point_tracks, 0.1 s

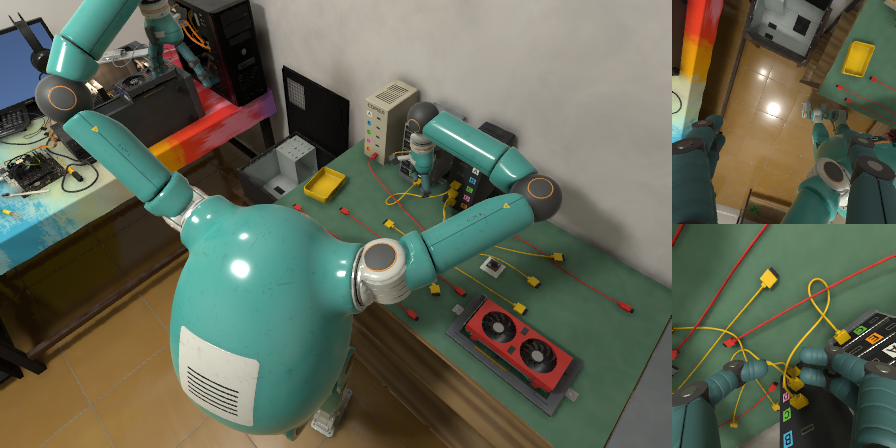R 237 -105 1065, 16 59 79, -8 -79 60, 30, tips 0 -24 129, 12 23 131, -12 23 131. L -379 -363 943, 4 62 79, 91 30 -29, 126, tips 0 75 145, 12 -74 147, -12 -74 147. Base. Camera 1722, -4 -62 -79
0: (421.3, 153.4, 0.970)
1: (422.4, 191.8, 1.050)
2: (418.6, 178.6, 1.080)
3: (0.000, -0.024, 0.129)
4: (0.012, 0.023, 0.131)
5: (-0.012, 0.023, 0.131)
10: (160.8, 24.8, 0.849)
11: (204.7, 80.5, 0.922)
12: (157.2, 69.3, 0.964)
13: (0.000, 0.075, 0.145)
14: (0.012, -0.074, 0.147)
15: (-0.012, -0.074, 0.147)
base: (0.000, 0.000, 0.000)

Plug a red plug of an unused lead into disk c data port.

0: (434.8, 163.6, 0.944)
1: (434.0, 203.1, 1.022)
2: (432.4, 189.2, 1.052)
10: (160.8, 24.6, 0.848)
11: (204.6, 80.4, 0.922)
12: (157.1, 69.1, 0.963)
